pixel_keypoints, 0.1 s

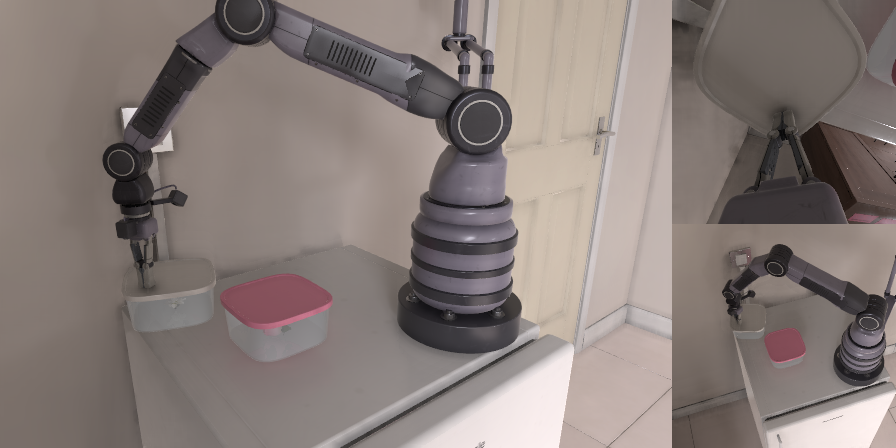R -317 89 820, 1 95 31, 95 8 -30, 0. Camera 1268, -1 -95 -30

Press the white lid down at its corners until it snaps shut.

R300472499
